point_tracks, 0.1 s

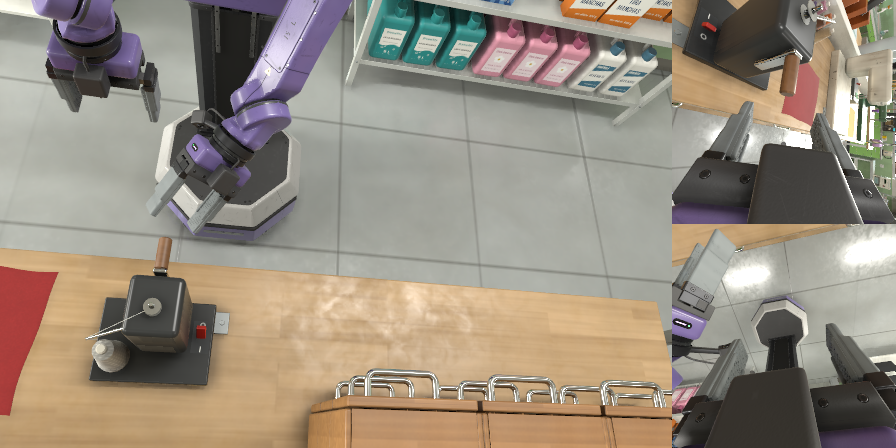R -308 -167 688, -20 37 91, -98 -10 -17, 94. L -247 -15 766, -65 74 15, -55 -33 -76, 69. Camera 1789, 20 -37 -91
0: (92.7, 42.6, 0.579)
1: (156.7, 109.0, 0.698)
2: (70.0, 97.5, 0.678)
10: (223.5, 154.3, 0.748)
11: (151.4, 202.9, 0.732)
12: (197.5, 222.9, 0.800)

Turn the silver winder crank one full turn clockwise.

0: (92.5, 43.3, 0.579)
1: (156.5, 109.5, 0.698)
2: (69.9, 98.0, 0.678)
10: (212.3, 177.8, 0.743)
11: (145.3, 229.5, 0.735)
12: (182.0, 243.4, 0.787)
